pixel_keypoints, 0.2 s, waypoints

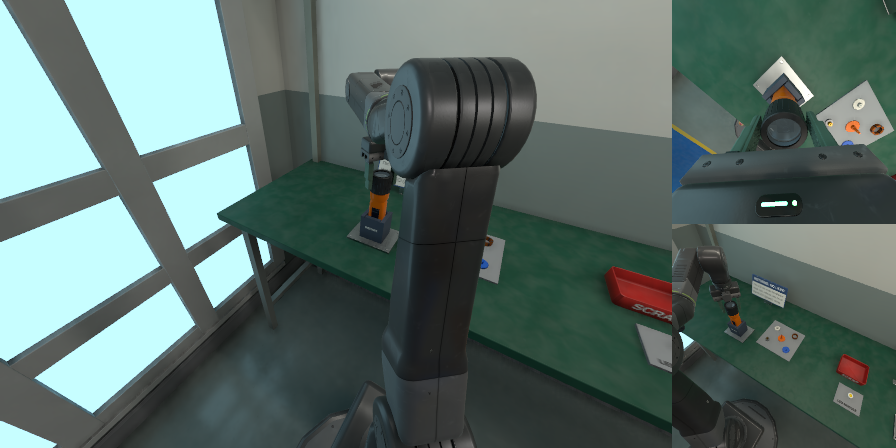R 121 -114 684, 0 80 60, 93 -22 29, 63. Base. Camera 512, 0 -80 -60

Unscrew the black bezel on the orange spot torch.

R549369501530440501557432500 B500500500
